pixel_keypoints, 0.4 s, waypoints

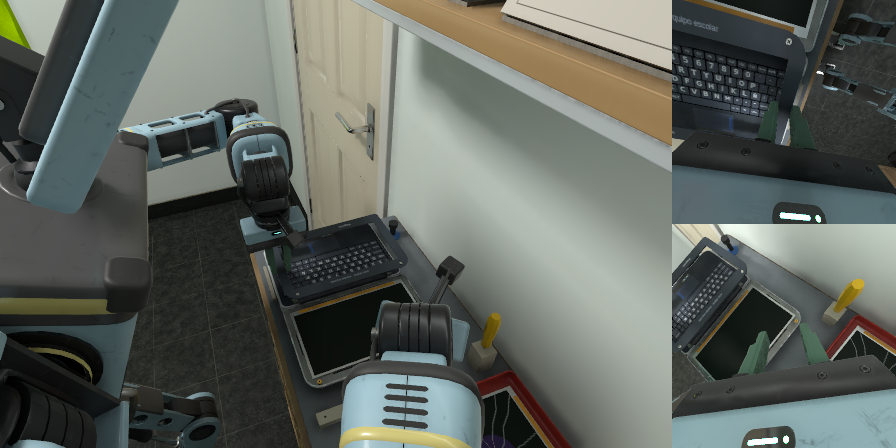R 135 153 618, 25 17 95, 94 21 -28, 44. L -111 83 807, 3 76 65, -94 25 -25, 17. Base. Camera 663, -3 -76 -65

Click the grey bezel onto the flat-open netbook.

R583657500 L449555389452627402462623398 B500500500
